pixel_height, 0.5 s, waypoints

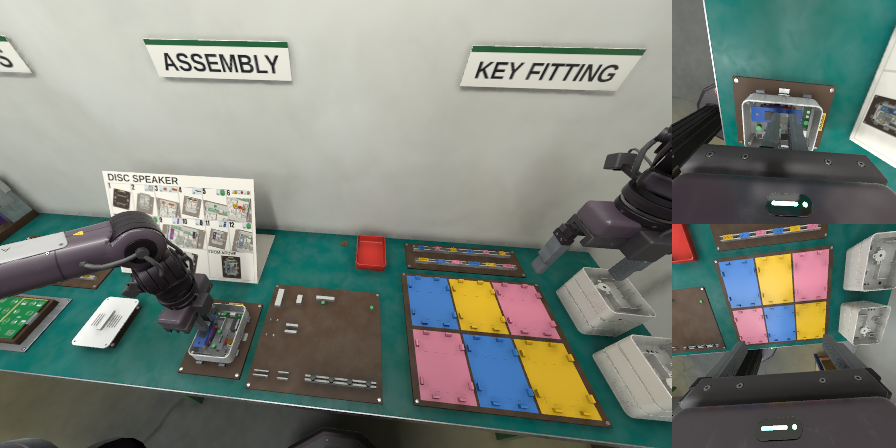R 393 341 237, 0 100 0, 99 0 -11, 110. L -306 580 253, 0 100 -1, 9 1 100, 11. Base. Camera 646, 0 71 70, 100 0 0

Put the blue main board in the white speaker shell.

R579267305500500500500 L205321064500500500497 B500500500
